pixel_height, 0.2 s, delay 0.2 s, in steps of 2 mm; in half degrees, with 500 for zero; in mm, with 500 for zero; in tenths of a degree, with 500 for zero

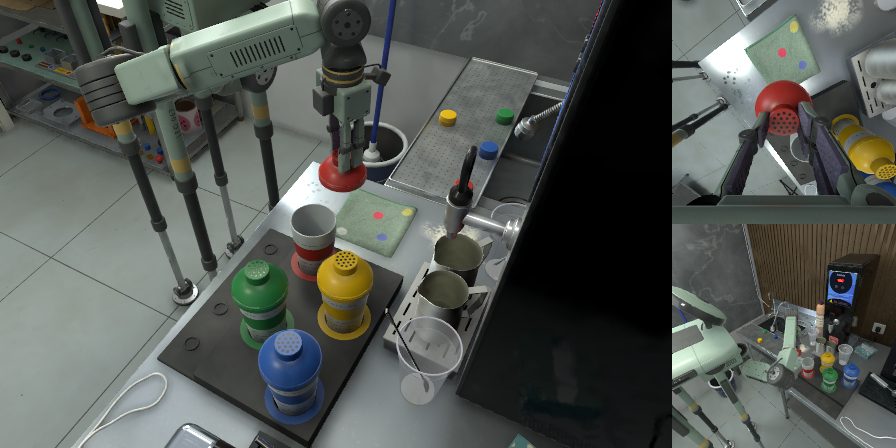R 12 557 690, 1 100 0, 53 0 -85, 36. Base. Camera 1578, 0 73 68, 100 0 0

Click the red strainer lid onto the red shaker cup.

R308176517499500501491 B500500500
